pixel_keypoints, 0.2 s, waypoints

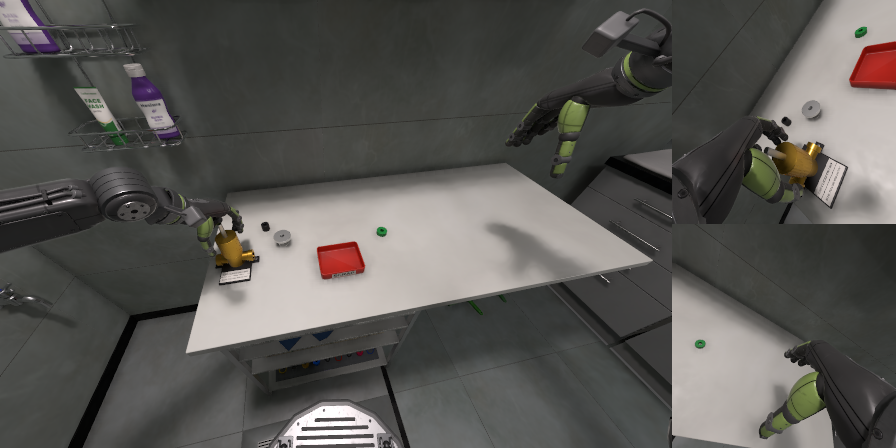R 355 -126 402, 0 73 69, -2 -69 73, 96, tips 15 -12 123, 21 106 124, 4 106 125, -13 107 122, -28 104 102. L -266 36 538, -1 73 68, -37 63 -68, 68, tips 15 -5 125, 24 -88 126, 7 -89 125, -10 -40 66, -21 -39 60. Camera 493, 0 -72 -69

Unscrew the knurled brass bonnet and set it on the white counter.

R745277500719419500676374500 L371460505369532525409507486t500500500i500499500r500500500l500499499
